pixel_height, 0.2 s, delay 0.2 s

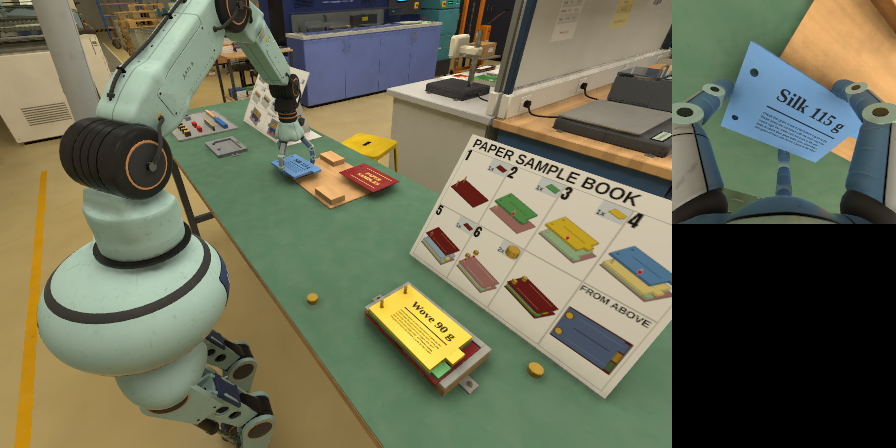R -162 490 1066, 0 100 1, 63 1 -78, 119, tips 0 -68 147, 58 33 146, -59 34 147. Base. Camera 527, -1 58 82, 100 2 0

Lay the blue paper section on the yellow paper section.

R291158051500500500483t500508502i488494502m516491502 B500500500
